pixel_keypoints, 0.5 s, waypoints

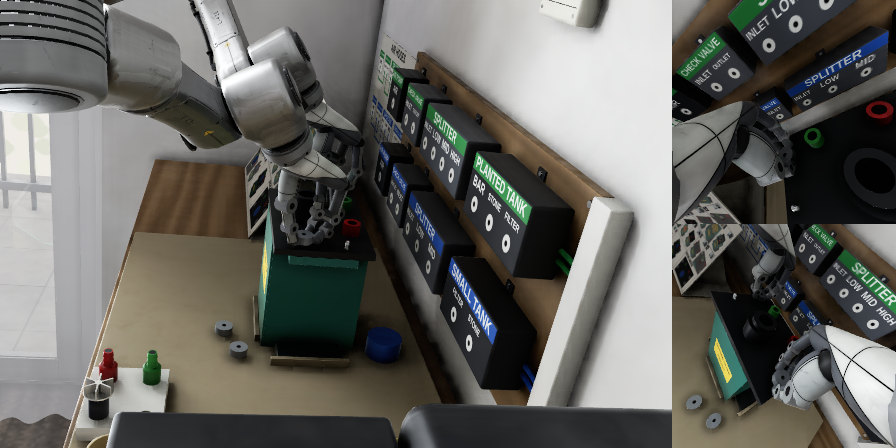R -46 15 944, -16 91 39, 74 -16 65, 18, tips 16 34 134, 25 69 135, 6 68 134, -11 45 63. L -7 -63 1126, -15 90 41, -92 2 -38, 19, tips 16 -33 134, 25 -67 135, 6 -69 135, -11 -44 62. Base. Camera 623, 14 -90 -40

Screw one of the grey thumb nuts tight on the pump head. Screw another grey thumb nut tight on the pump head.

R479392501460509517475515486t500519494i498490497m501491497r500501497 L505338503489438513501445491t502479493i499507498m500509497r500498498 B500500500
